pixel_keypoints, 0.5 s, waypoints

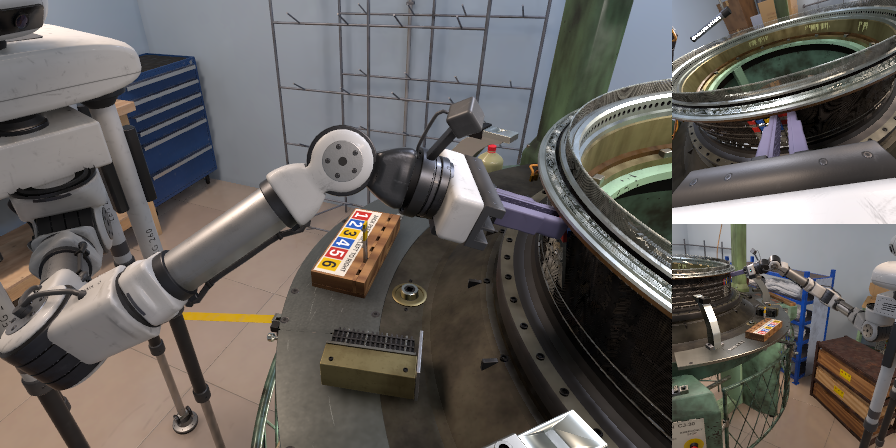R 219 -3 453, 96 27 8, -8 54 -84, 11. Base. Camera 1575, -4 -84 -53

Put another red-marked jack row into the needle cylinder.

R608448500713490493719506513 B500500500
